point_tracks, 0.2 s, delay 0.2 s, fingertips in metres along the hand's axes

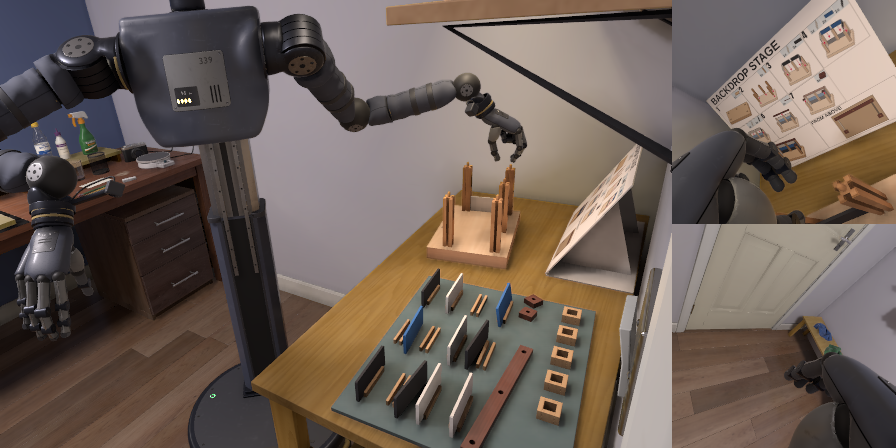R -429 139 771, 9 90 42, 12 41 -90, 96, tips 15 -12 123, 21 106 124, 4 106 125, -13 107 122, -28 104 102. L 469 -187 1297, 15 84 52, -95 -3 32, 25, tips 15 -27 125, 24 -67 126, 6 -67 126, -10 -39 65, -21 -39 59. Base. Camera 664, -9 -90 -42
0: (49.0, 243.2, 0.720)
1: (86.6, 288.9, 0.823)
2: (59.4, 329.4, 0.718)
3 thumb: (0.015, -0.012, 0.123)
4 index: (0.021, 0.106, 0.124)
5 middle: (0.004, 0.106, 0.125)
6 ring: (-0.013, 0.107, 0.122)
7 little: (-0.028, 0.104, 0.102)
10: (506.2, 113.7, 1.235)
11: (495.7, 155.5, 1.305)
12: (513.2, 155.2, 1.290)
13 thumb: (0.015, -0.027, 0.125)
14 index: (0.024, -0.067, 0.126)
15 middle: (0.006, -0.067, 0.126)
16 ring: (-0.010, -0.039, 0.065)
17 little: (-0.021, -0.039, 0.059)
base: (0.000, 0.000, 0.000)

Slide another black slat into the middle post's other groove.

0: (48.5, 243.4, 0.720)
1: (86.2, 289.1, 0.823)
2: (59.1, 329.7, 0.718)
10: (488.2, 124.4, 1.175)
11: (478.4, 167.3, 1.246)
12: (496.6, 167.6, 1.229)
15 middle: (0.006, -0.067, 0.125)
16 ring: (-0.010, -0.040, 0.066)
17 little: (-0.021, -0.040, 0.059)
